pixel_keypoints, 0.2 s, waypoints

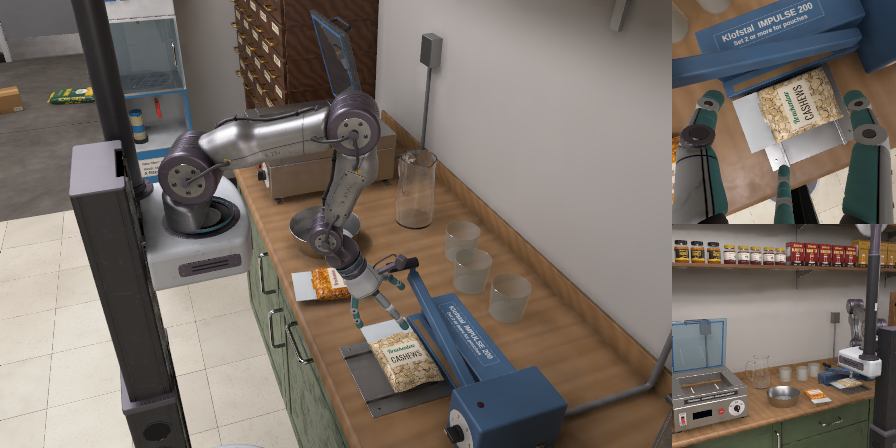R 106 180 1184, 54 71 45, -45 70 -56, 119, tips 0 -69 123, 59 34 123, -59 34 123. Camera 939, 0 -84 -55

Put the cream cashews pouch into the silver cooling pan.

R530577496570602498539677497m500500500
